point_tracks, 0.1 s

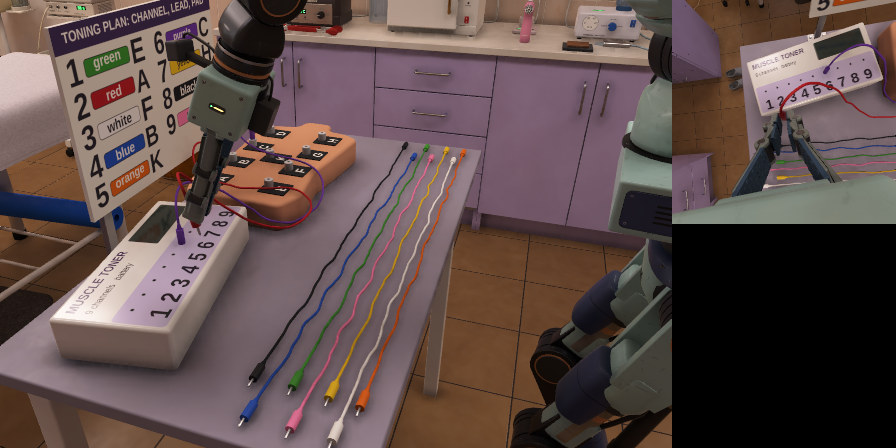R -171 -26 722, -37 77 52, 19 -48 85, 11. Base. Camera 549, -1 -87 -49
0: (224.3, 119.0, 0.660)
1: (193.9, 207.5, 0.709)
2: (203.5, 196.5, 0.735)
base: (0.000, 0.000, 0.000)

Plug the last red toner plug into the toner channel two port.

0: (212.7, 127.2, 0.681)
1: (175.5, 209.0, 0.727)
2: (180.2, 201.8, 0.744)
